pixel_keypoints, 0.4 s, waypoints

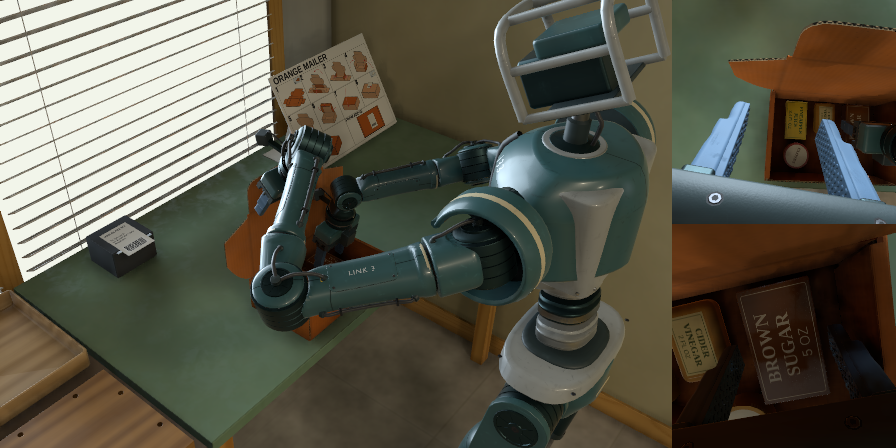R -16 77 1767, -18 69 70, 62 -47 63, 68. L -123 -42 1464, -38 45 81, 73 -39 56, 54. Base. Camera 1165, 0 -80 -60

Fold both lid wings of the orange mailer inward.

R514428472497498474508477468 L417420504430468498400470518 B500500500
